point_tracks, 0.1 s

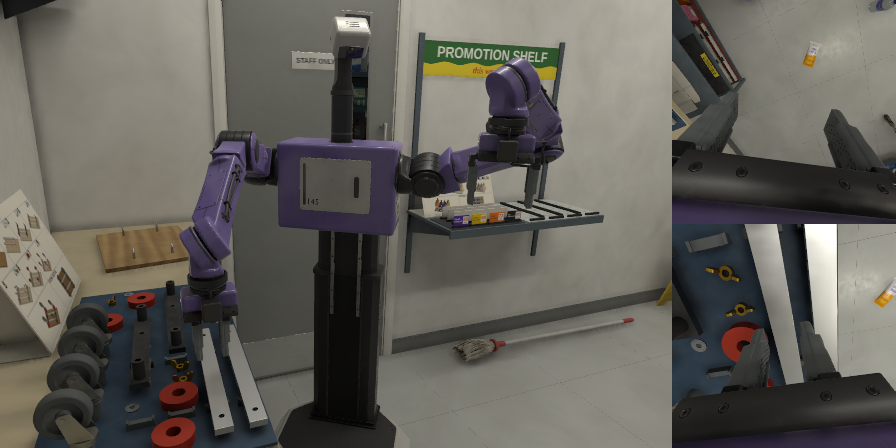R -232 234 873, -2 96 28, 93 -8 35, 35. L 311 -47 890, -2 96 27, 97 8 -21, 94. Base. Camera 550, 2 -96 -27
0: (207.5, 289.1, 0.840)
1: (195.7, 351.0, 0.863)
2: (226.1, 345.8, 0.883)
10: (505.5, 134.4, 0.857)
11: (529.9, 200.3, 0.878)
12: (467.2, 196.3, 0.901)
base: (0.000, 0.000, 0.000)

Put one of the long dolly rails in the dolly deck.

0: (206.8, 296.5, 0.846)
1: (195.2, 357.7, 0.870)
2: (225.4, 352.3, 0.889)
10: (505.4, 134.4, 0.857)
11: (529.9, 200.2, 0.878)
12: (467.2, 196.3, 0.902)
